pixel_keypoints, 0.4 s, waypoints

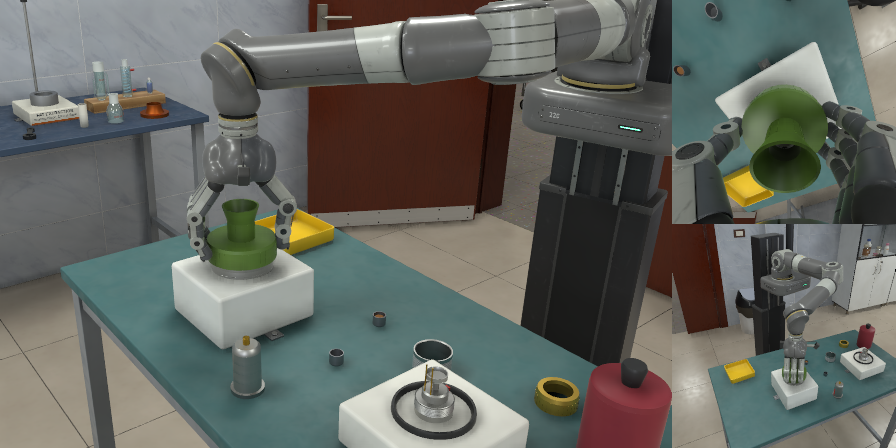R -152 23 1163, -2 92 39, -99 4 -13, 106, tips 0 -65 177, 30 58 178, 0 65 178, -30 58 178. Camera 627, 2 -92 -40

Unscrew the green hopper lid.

R405414501428501530383536471t500530498i500483499m500481500r500483499
